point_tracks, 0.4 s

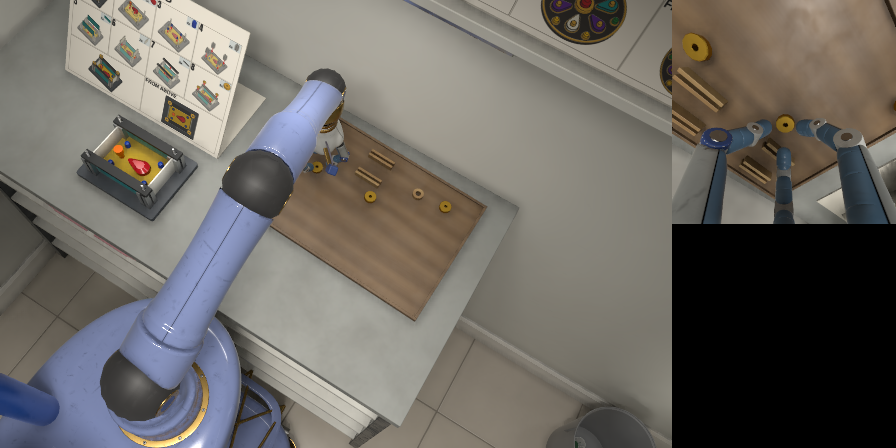R -37 -139 1347, -7 39 92, -96 -28 5, 33, tips 0 -24 147, 21 12 146, -21 12 146. Base. Camera 2079, 7 -40 -91
0: (320.4, 128.1, 1.237)
1: (329.4, 161.3, 1.346)
2: (305.7, 154.4, 1.349)
3: (0.000, -0.024, 0.147)
4: (0.021, 0.012, 0.146)
5: (-0.021, 0.012, 0.146)
base: (0.000, 0.000, 0.000)

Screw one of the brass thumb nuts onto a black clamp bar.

0: (319.3, 131.7, 1.249)
1: (328.4, 164.5, 1.358)
2: (304.8, 157.4, 1.361)
4: (0.021, 0.013, 0.147)
5: (-0.021, 0.012, 0.147)
